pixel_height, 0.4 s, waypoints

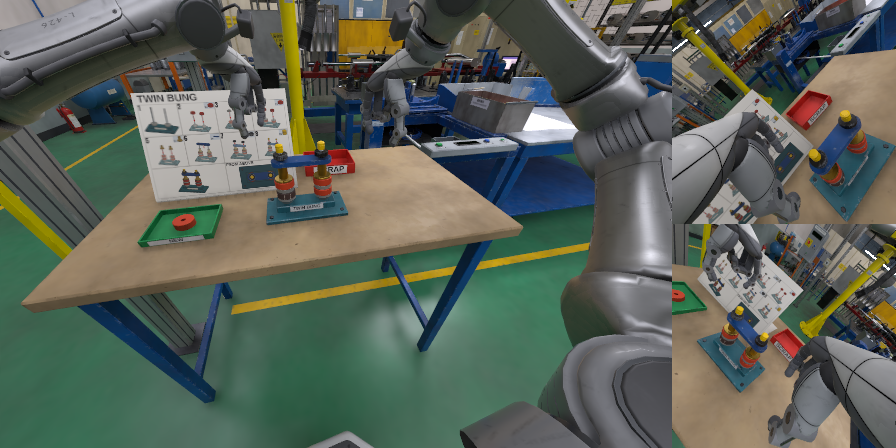R 89 144 466, 1 100 -1, -46 1 89, 39, tips 13 11 130, 16 86 128, 6 47 80, -11 44 71. L -178 140 510, -1 100 0, -11 0 -99, 40, tips 12 -11 131, 17 -88 129, 7 -47 80, -11 -43 72. Base. Camera 371, 0 63 78, 100 0 0

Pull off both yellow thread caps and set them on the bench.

R344132217501485500487t502507495i500494496m500500500r500500500 L275136205500531499486t502492492i500509494m500500500r500500500 B500501500
